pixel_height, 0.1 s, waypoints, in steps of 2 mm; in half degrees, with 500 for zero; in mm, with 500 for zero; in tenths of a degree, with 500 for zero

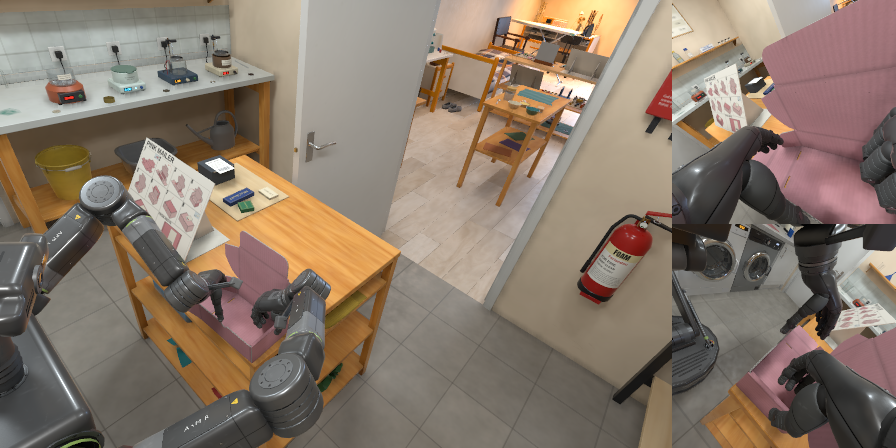R -84 854 645, 0 100 0, -90 0 43, 34, tips 15 22 125, 22 72 125, 4 71 125, -13 72 122, -27 74 109. L -222 832 710, 18 97 15, 17 12 -98, 96, tips 15 12 123, 21 -105 124, 4 -106 125, -13 -107 122, -28 -104 102. Base. Camera 1807, 7 60 79, 99 -11 0

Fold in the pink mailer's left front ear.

R268326477500500500499t500501500i500500500m500500500r500500500l500500500 L215288481491496511500t500500500m500500500r500500500 B500500500
